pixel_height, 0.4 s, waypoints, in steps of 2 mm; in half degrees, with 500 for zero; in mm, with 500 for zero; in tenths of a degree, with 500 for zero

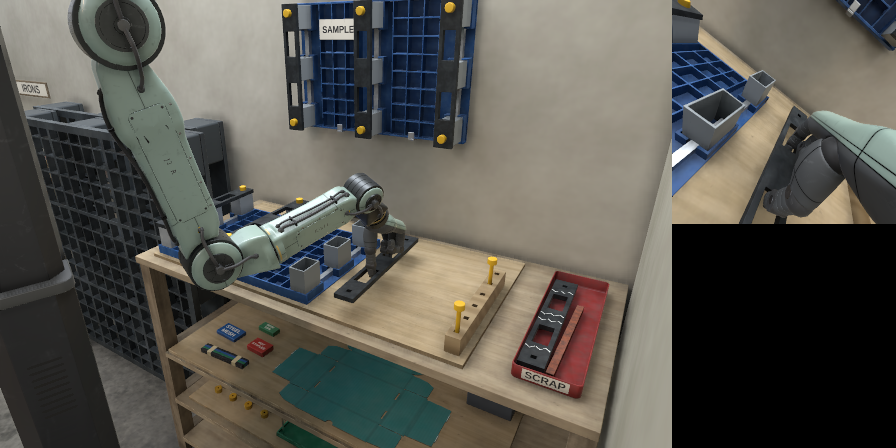R 99 574 1069, 0 100 0, 54 0 84, 45, tips 20 13 149, 20 101 151, 8 52 81, -13 49 73. Base. Camera 1447, -1 40 92, 100 3 0

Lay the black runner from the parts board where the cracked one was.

R356235465500501500486t502529495i502470495m500501496r500502496 B500500500
